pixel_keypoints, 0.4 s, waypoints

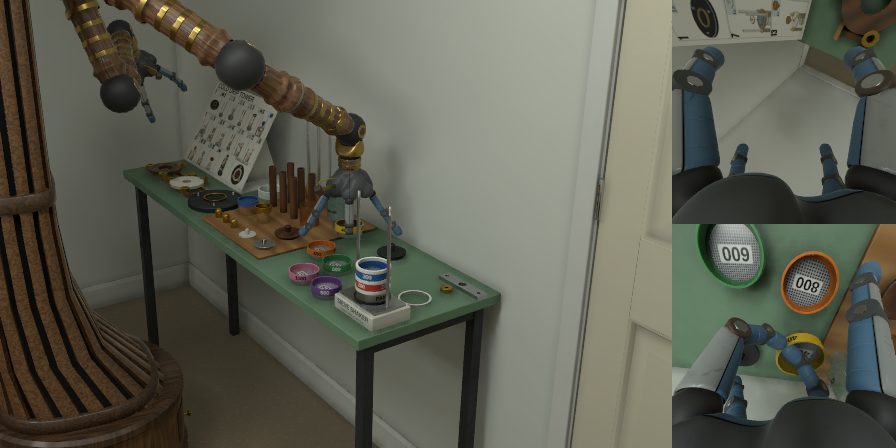R 35 21 2327, 0 93 37, 1 -37 93, 0, tips 0 -8 162, 123 0 175, 0 9 162, -129 0 171. L -620 -437 2958, 18 56 81, 12 81 -58, 195, tips 0 110 179, 110 0 179, 0 -110 179, -110 0 179. Base. Camera 951, 0 -93 -37

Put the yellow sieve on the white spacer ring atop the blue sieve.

R509436493509503493510498493t500506495i506500496m500490492r500500500 L303268500 B500500500
